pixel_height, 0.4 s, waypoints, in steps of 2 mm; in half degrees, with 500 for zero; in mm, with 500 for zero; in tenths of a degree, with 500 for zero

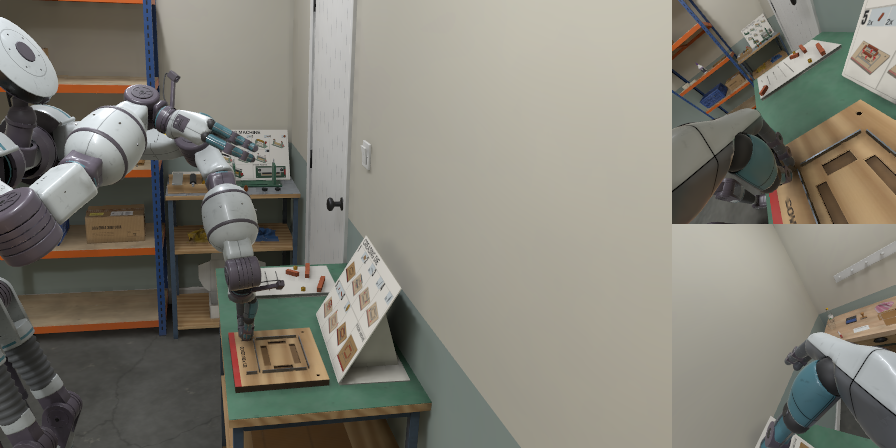R -209 293 1531, 84 43 32, 37 -2 -93, 119, tips 21 -14 152, 30 130 154, 6 130 155. L -225 866 1714, 0 100 -3, 23 -3 -97, 0, tips 21 -48 153, 33 -65 155, 9 -67 154. Base. Camera 1729, 1 30 95, 100 -3 0

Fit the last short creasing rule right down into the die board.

R241144718500500500500t500500500 L245333429t502490497i499505498m500504499 B500500500
